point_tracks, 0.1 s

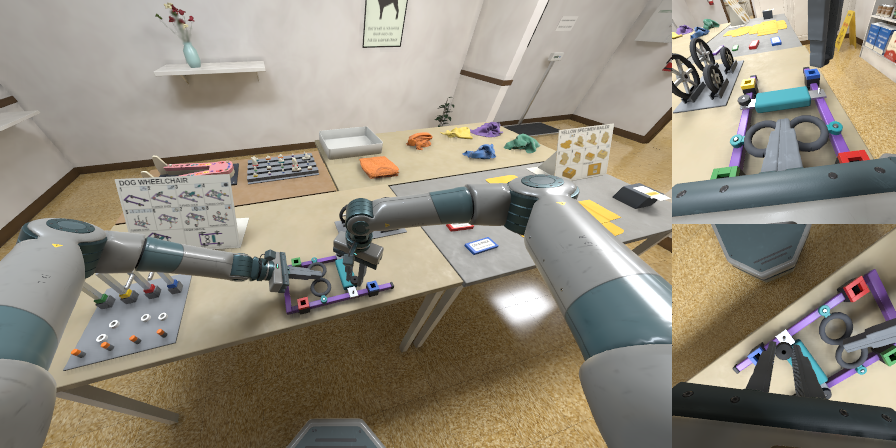R 59 173 704, 0 73 68, -87 -33 36, 26. L -66 179 786, 85 20 49, 26 66 -71, 0. Base. Head 0 43. Camera 710, 0 -73 -68
0: (356.2, 253.6, 0.622)
1: (360.5, 281.2, 0.696)
2: (347.2, 275.0, 0.712)
10: (283.4, 270.9, 0.726)
11: (316.8, 276.5, 0.778)
12: (315.6, 271.9, 0.793)
base: (0.000, 0.000, 0.000)
head: (-0.002, 0.747)

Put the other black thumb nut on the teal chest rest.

0: (355.7, 254.6, 0.627)
1: (356.6, 279.3, 0.707)
2: (350.3, 278.2, 0.710)
10: (283.7, 271.7, 0.729)
11: (316.7, 277.5, 0.782)
12: (315.6, 272.8, 0.796)
